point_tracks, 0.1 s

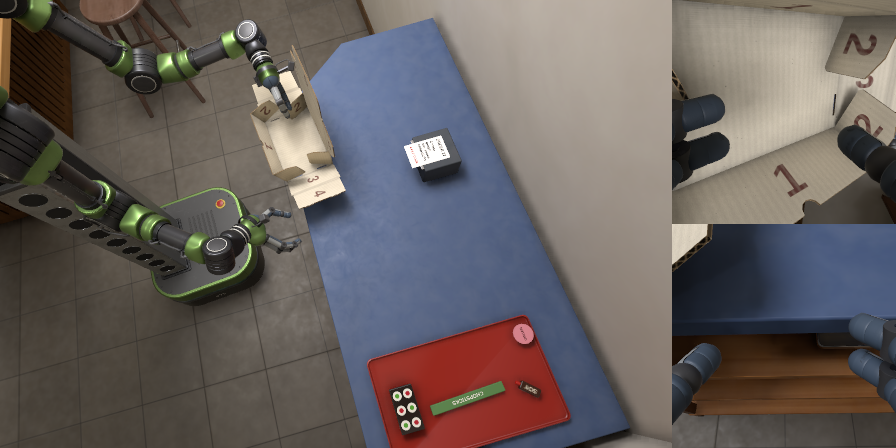R -132 15 1182, 82 -1 58, 30 86 -40, 76, tips 0 -47 146, 12 46 147, -12 46 146. L -151 -343 1254, 39 77 50, 15 49 -86, 62, tips 0 39 138, 12 -41 140, -12 -38 139. Base. Camera 1137, -9 -34 -93
0: (250.7, 229.1, 1.112)
1: (285.3, 214.0, 1.201)
2: (293.8, 242.8, 1.162)
3: (0.000, -0.047, 0.146)
4: (0.012, 0.046, 0.147)
5: (-0.012, 0.046, 0.146)
10: (267.1, 73.9, 1.194)
11: (286.3, 114.7, 1.219)
12: (285.2, 108.0, 1.289)
13: (0.000, 0.039, 0.138)
14: (0.012, -0.041, 0.140)
15: (-0.012, -0.038, 0.139)
base: (0.000, 0.000, 0.000)

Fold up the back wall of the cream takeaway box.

0: (251.4, 229.1, 1.113)
1: (285.9, 214.0, 1.202)
2: (294.4, 242.8, 1.164)
3: (0.000, -0.048, 0.145)
4: (0.012, 0.045, 0.147)
10: (269.0, 77.0, 1.208)
11: (287.3, 117.7, 1.227)
12: (286.1, 111.0, 1.305)
13: (0.000, 0.040, 0.138)
14: (0.012, -0.056, 0.141)
